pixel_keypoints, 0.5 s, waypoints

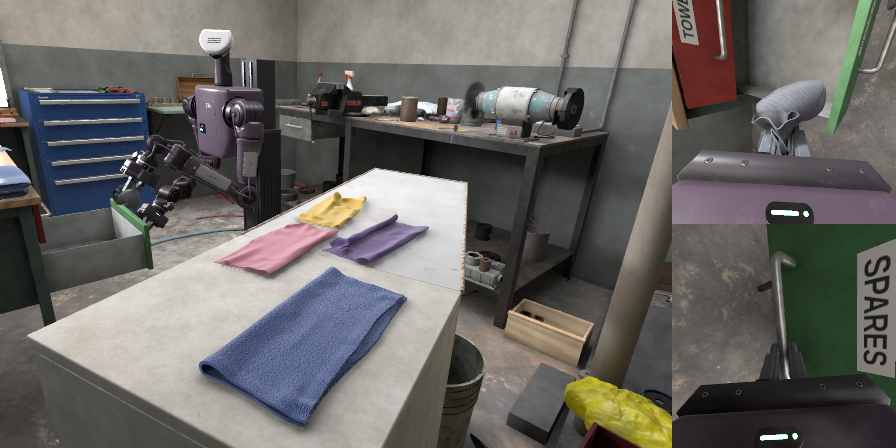R -788 45 1667, -41 81 -42, -45 -58 -68, 12. L -702 -85 1396, -47 88 -9, 58 38 72, 16. Base. Camera 1160, 4 -94 -34

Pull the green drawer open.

R323480504309516502305513507 L309415500295463497287459502 B500500500
